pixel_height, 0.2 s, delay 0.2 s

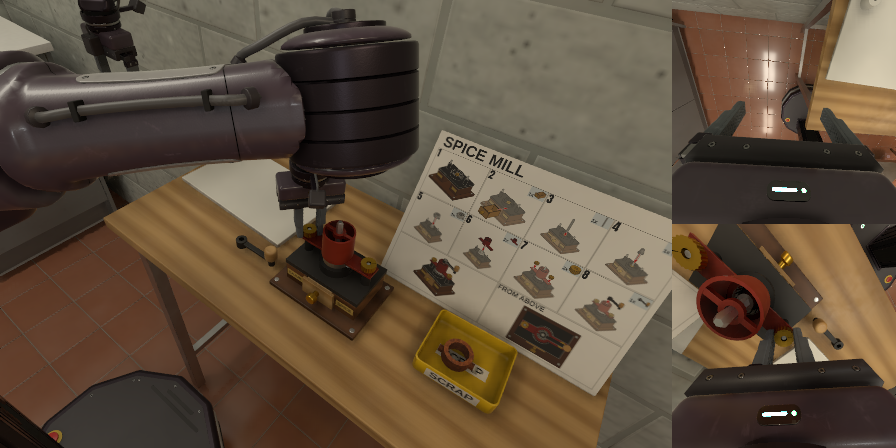R -16 511 522, 0 100 0, -97 0 -24, 26. L -451 411 851, 0 100 0, 80 0 -60, 110. Base. Camera 625, 5 69 72, 100 -7 0

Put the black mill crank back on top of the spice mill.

R308227114500500500515 L122084213 B500500500
